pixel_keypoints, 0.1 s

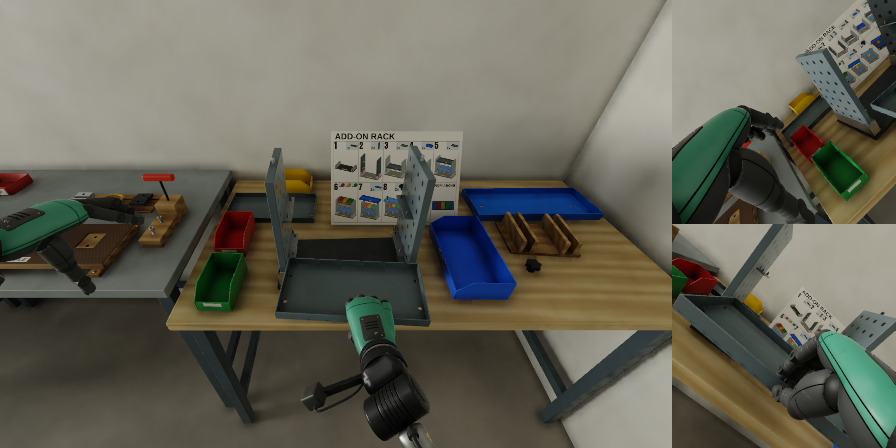R 36 187 578, -4 31 95, -14 -94 30, 0, tips 15 42 123, 21 55 125, 4 52 125, -13 51 121, -28 51 110. L -344 41 452, 11 48 87, -29 85 -44, 96, tips 15 12 123, 21 -106 124, 4 -106 125, -13 -107 122, -28 -104 102. Base. Head 0 38. Camera 633, 0 -77 -64

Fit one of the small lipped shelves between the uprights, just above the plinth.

R525631517518640514517625514t499531484i498473485m501485490r501493497l500500500 L199478500 B500500500
